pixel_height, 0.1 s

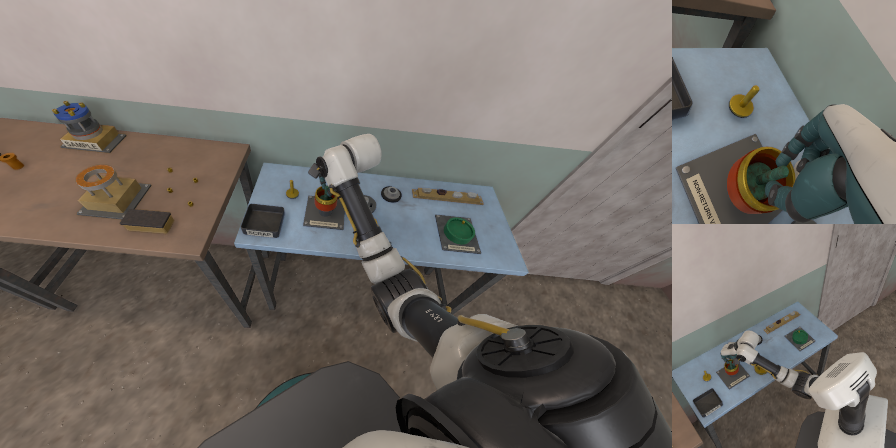R 15 543 539, 0 100 0, -50 0 87, 7, tips 15 31 124, 15 62 125, 6 43 75, -10 40 66, -21 39 59. Base. Head -30 45. Camera 656, 6 80 60, 100 -8 0

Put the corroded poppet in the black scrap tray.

R326188112500500500496t500503500i501496500m500500500r500500500l500500500 B500500500
